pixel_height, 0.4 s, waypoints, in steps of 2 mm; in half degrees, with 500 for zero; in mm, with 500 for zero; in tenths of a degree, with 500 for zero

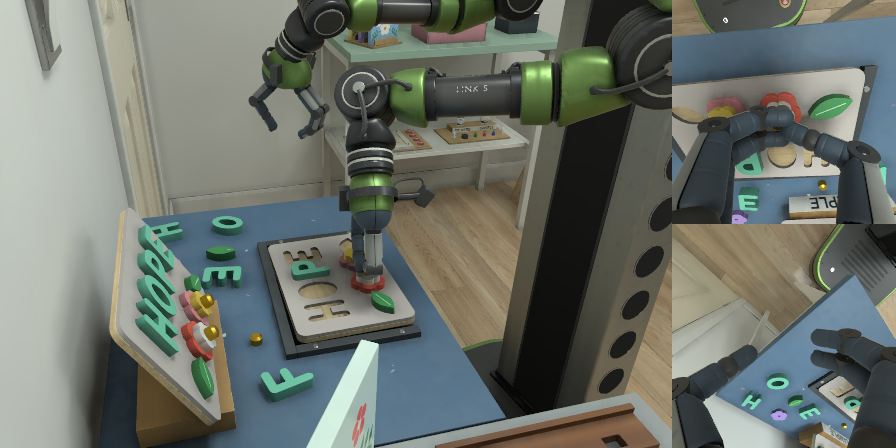R -85 387 1008, 0 100 0, 91 0 -41, 50, tips 0 -34 131, 12 33 132, -12 33 132. L 46 466 678, 0 100 0, 8 0 -100, 0, tips 0 6 127, 12 0 129, -12 -1 129. Base. Camera 1268, 0 50 87, 100 0 0

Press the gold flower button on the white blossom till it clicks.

R288132440500500500501t500500499i500500500m500500500 L367270401500500500517t500511502i500482502m500482502 B500500500
